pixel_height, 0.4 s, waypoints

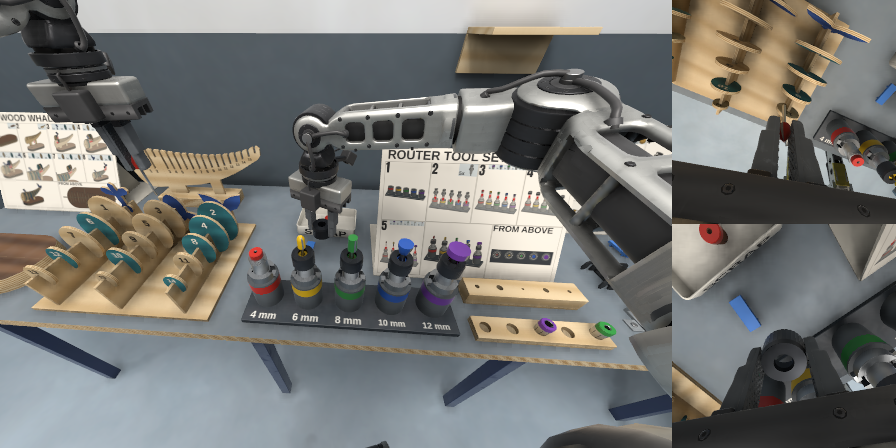R -30 329 364, 0 100 0, 88 0 -47, 40. L -344 175 360, 0 100 0, 99 0 13, 10. Base. Camera 462, 0 66 75, 100 0 0

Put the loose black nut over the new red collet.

R306228148500447500490 L135161287500500500490 B500500500
